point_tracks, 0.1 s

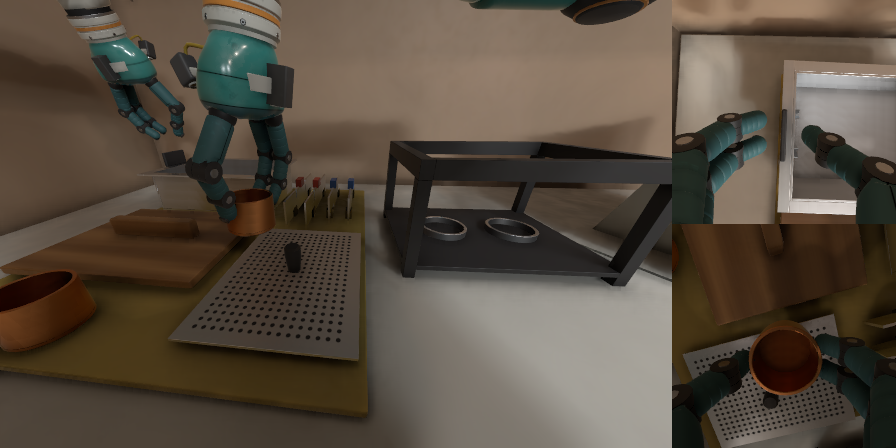R -102 -30 260, -16 87 47, 32 -41 86, 48, tips 0 -33 145, 12 32 146, -12 32 146. L -349 -195 461, 4 64 77, 99 5 -10, 28, tips 0 23 145, 12 -22 146, -12 -22 146. Base. Camera 176, 0 -90 -43
0: (244.2, 75.4, 0.204)
1: (225.8, 207.2, 0.231)
2: (264.5, 189.0, 0.289)
3: (0.000, -0.033, 0.145)
4: (0.012, 0.032, 0.146)
5: (-0.012, 0.032, 0.146)
10: (119.6, 58.0, 0.369)
11: (176.1, 128.3, 0.459)
12: (154.8, 128.0, 0.463)
13: (0.000, 0.023, 0.145)
14: (0.012, -0.022, 0.146)
15: (-0.012, -0.022, 0.146)
base: (0.000, 0.000, 0.000)

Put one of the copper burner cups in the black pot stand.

0: (254.7, 13.1, 0.188)
1: (238.9, 161.1, 0.222)
2: (268.9, 153.4, 0.267)
3: (0.000, -0.017, 0.141)
4: (0.012, 0.020, 0.144)
5: (-0.012, 0.019, 0.144)
10: (119.2, 57.9, 0.368)
11: (175.9, 128.2, 0.458)
12: (154.3, 128.0, 0.463)
13: (0.000, 0.024, 0.146)
